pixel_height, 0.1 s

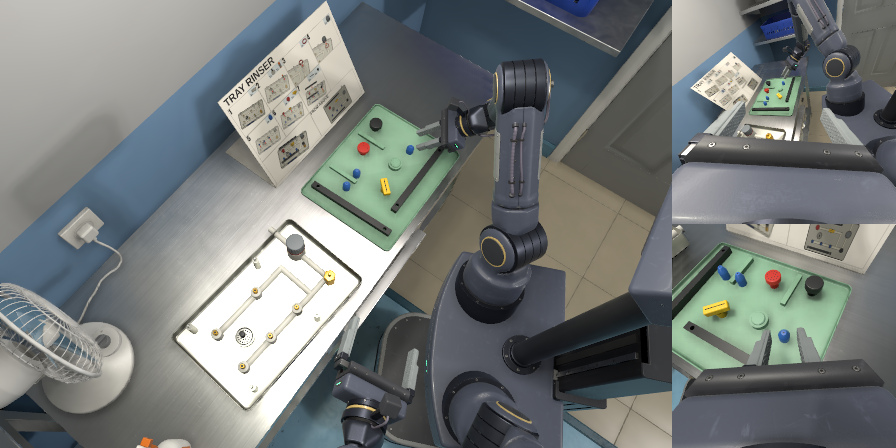R 265 1147 753, -74 67 8, 9 -1 100, 36. L 101 840 145, 28 33 90, 86 34 -39, 110. Camera 1217, 2 92 40, 100 -2 0

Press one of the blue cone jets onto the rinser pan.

R420139069500500500500 L383340376500500500500
